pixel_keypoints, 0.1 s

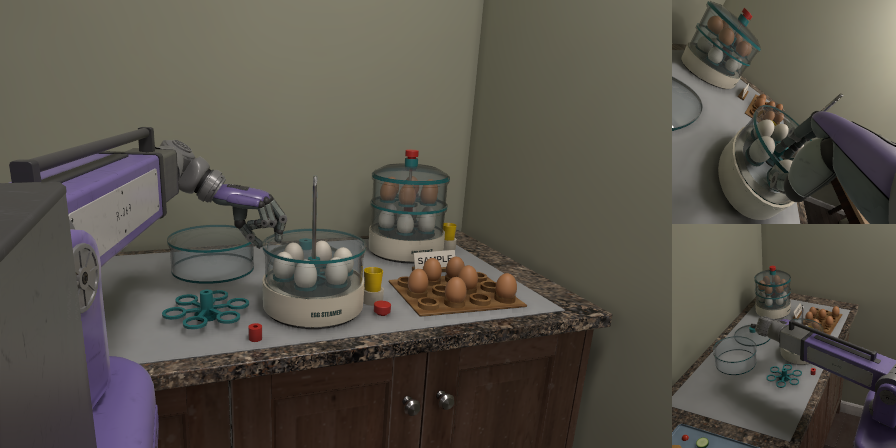R -135 28 999, 32 91 25, 95 -32 -3, 25, tips 15 28 122, 23 67 123, 6 67 123, -8 31 78, -18 32 70. Base. Camera 440, 3 -96 -27

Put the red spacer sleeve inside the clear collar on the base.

R409435500420526500443513500t500495501i499506500m500496498r500500500l500500500 B500500500
